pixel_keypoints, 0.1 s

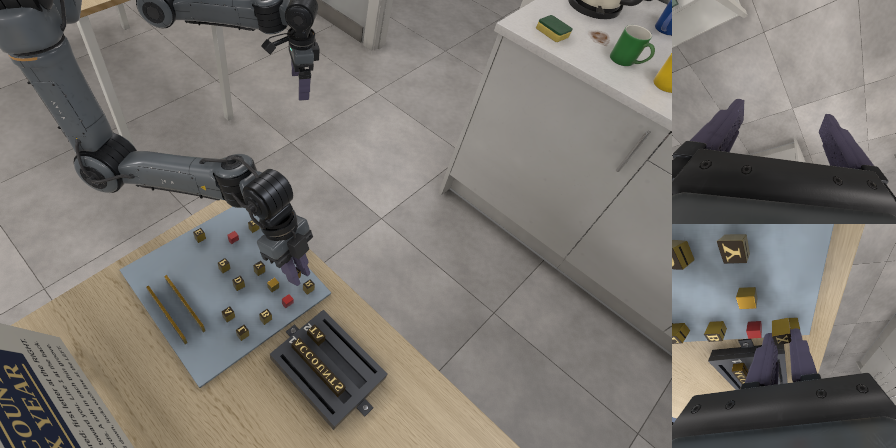R -77 101 993, 20 73 65, 64 -60 48, 19. L -97 -384 1340, -7 59 80, -23 -80 56, 94. Base. Camera 932, 7 -59 -80

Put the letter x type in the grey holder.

R452523462463596468474580463 L464231500 B500500500
